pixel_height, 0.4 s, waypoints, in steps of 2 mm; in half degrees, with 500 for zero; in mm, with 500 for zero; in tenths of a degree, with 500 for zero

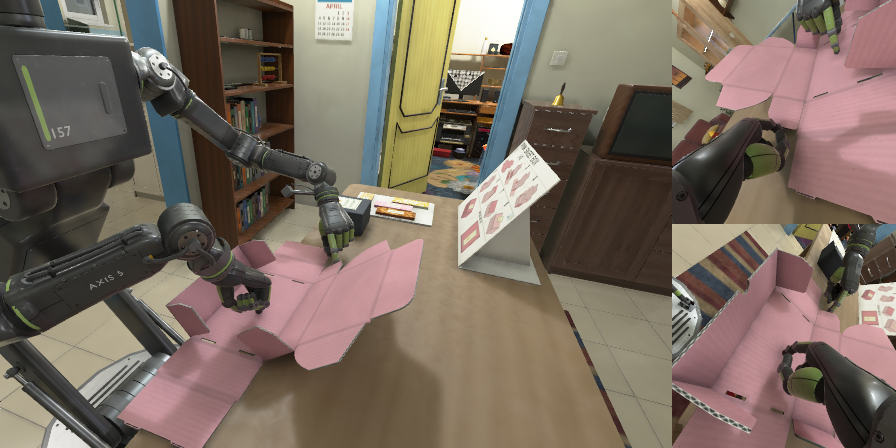R -147 441 451, 9 96 -28, 46 21 86, 0, tips 33 78 94, 29 108 122, 5 40 64, -10 38 59, -22 38 55. L 17 463 727, 13 98 -16, -29 19 94, 0, tips 33 -78 95, 25 -104 123, 5 -40 64, -9 -38 59, -22 -38 55. Base. Camera 1240, 2 45 89, 100 -5 0

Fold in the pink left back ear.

R239329393494500504500t500500500i502493502m500500500r500499500l500500499 L314250397489522506500t500500500i504493498m500500500r500500500l500500500 B500500500
